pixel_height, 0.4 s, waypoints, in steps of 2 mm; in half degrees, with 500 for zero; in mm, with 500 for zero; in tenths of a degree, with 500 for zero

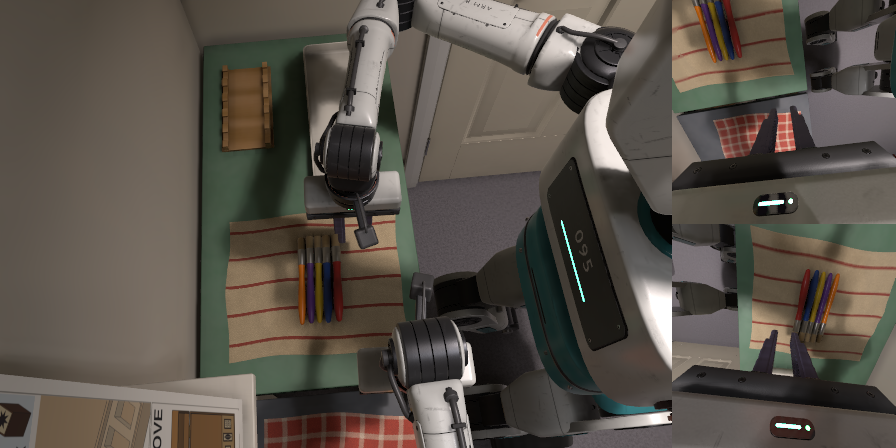R 2 811 322, 0 100 0, -100 0 -5, 24. L 70 782 85, 0 100 0, 100 0 6, 24. Base. Camera 1674, -3 92 38, 100 3 0

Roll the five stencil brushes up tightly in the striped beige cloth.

R352232431500500500500 L402381446500500500500 B475501435
